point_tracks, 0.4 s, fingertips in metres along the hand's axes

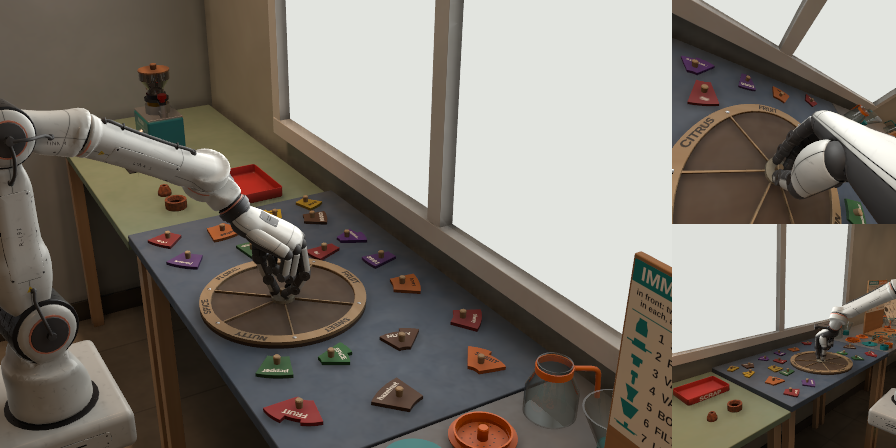R -114 130 1765, 1 90 44, 100 2 -8, 5, tips 21 53 177, 34 81 178, 9 79 178, -15 60 81, -31 59 74. Base. Camera 1696, -1 -90 -43
0: (277.5, 234.1, 1.713)
1: (274.1, 285.5, 1.766)
2: (286.1, 285.8, 1.764)
3 thumb: (0.021, 0.053, 0.177)
4 index: (0.034, 0.081, 0.178)
5 middle: (0.009, 0.079, 0.178)
6 ring: (-0.015, 0.060, 0.081)
7 little: (-0.031, 0.059, 0.074)
base: (0.000, 0.000, 0.000)

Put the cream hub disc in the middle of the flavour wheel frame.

0: (278.5, 228.8, 1.706)
1: (271.3, 280.4, 1.760)
2: (290.6, 281.1, 1.756)
3 thumb: (0.021, 0.045, 0.177)
4 index: (0.034, 0.086, 0.178)
5 middle: (0.009, 0.087, 0.178)
6 ring: (-0.015, 0.058, 0.087)
7 little: (-0.030, 0.056, 0.078)
